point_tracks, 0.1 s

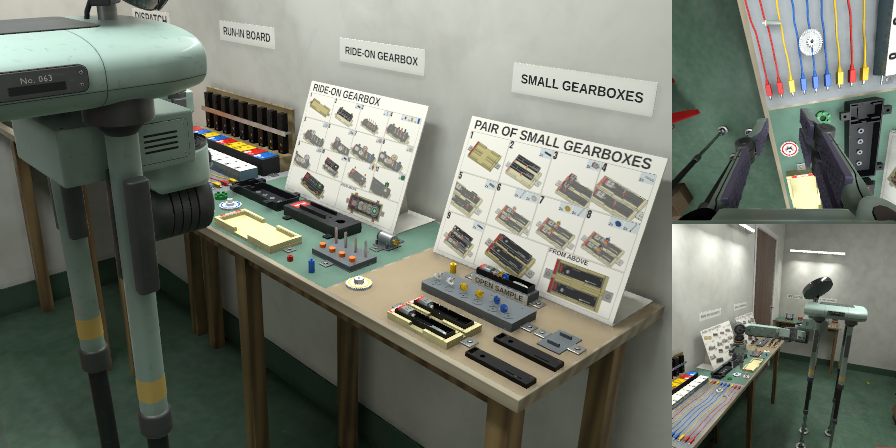R -402 -193 1794, 1 93 37, 86 -19 47, 38. Base. Camera 628, -1 -93 -37
0: (173.4, 100.7, 1.749)
1: (166.6, 149.0, 1.780)
2: (188.7, 145.7, 1.808)
base: (0.000, 0.000, 0.000)

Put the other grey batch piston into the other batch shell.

0: (173.3, 100.8, 1.750)
1: (166.6, 149.1, 1.781)
2: (188.7, 145.8, 1.808)
base: (0.001, 0.032, 0.002)
